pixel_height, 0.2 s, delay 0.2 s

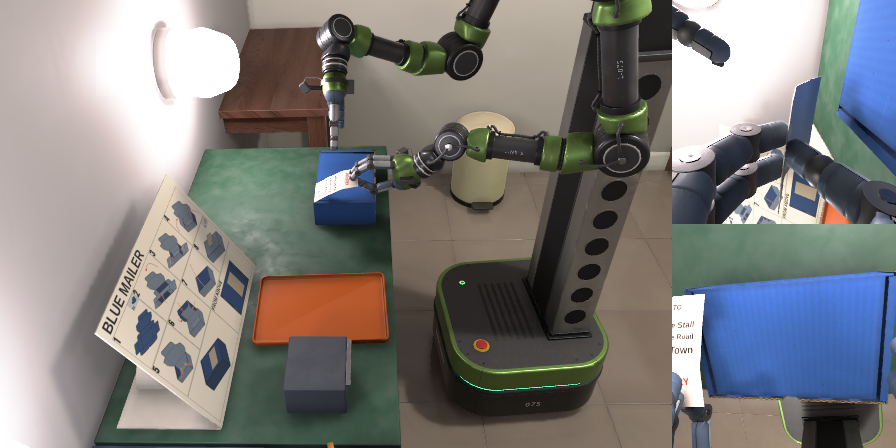R -36 770 1284, -3 98 -17, 3 17 98, 126, tips 0 -75 146, 12 74 147, -12 74 147. L 11 812 1153, -100 9 3, 9 100 0, 0, tips 0 8 144, 12 -5 146, -12 -5 146. Base. Camera 953, -3 64 77, 100 5 0

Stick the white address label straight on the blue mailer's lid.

R335132184t500500500i500500500m500500500 L361155129500502500501t500490495i500509496m500509496 B500500500
